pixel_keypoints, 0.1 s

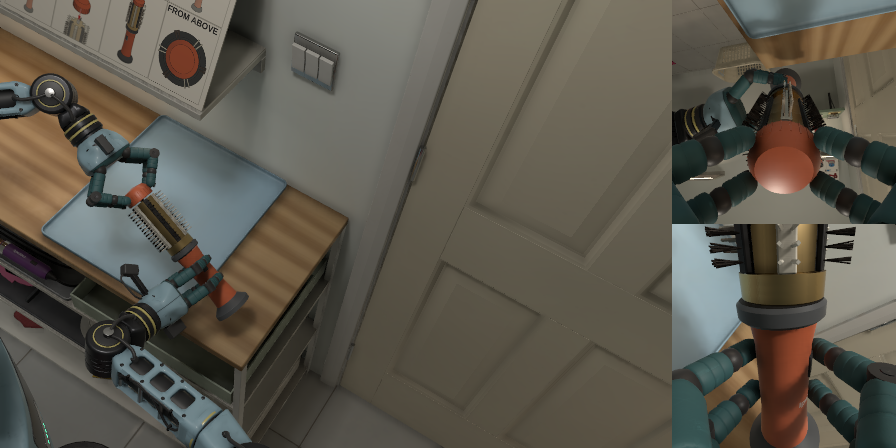R -232 87 1250, 53 -47 70, 64 -32 -70, 34, tips 19 -25 130, 19 25 130, -19 24 130, -19 -24 131. L -330 -40 1219, 60 78 19, 66 -62 43, 36, tips 19 26 110, 19 -26 110, -19 -26 111, -19 26 110. Base. Camera 1213, 13 -56 -81

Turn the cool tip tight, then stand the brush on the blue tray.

R319630499361577495373567503t500531487i501454471m501455471r501545471 L260380499313455508299472491t500500499i500500499m500500499r500499499 B500500500
